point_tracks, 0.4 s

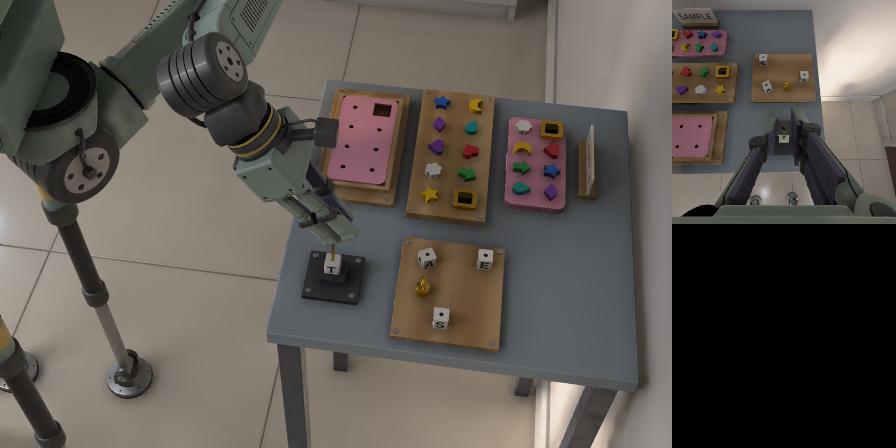R 1 -4 1072, 55 59 59, -17 78 -61, 17. Camera 1781, -1 -62 -79
0: (275.3, 153.8, 1.000)
1: (339.1, 207.0, 1.083)
2: (333.5, 232.0, 1.060)

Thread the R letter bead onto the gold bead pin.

0: (269.5, 154.8, 1.003)
1: (333.2, 209.7, 1.084)
2: (328.4, 230.8, 1.064)
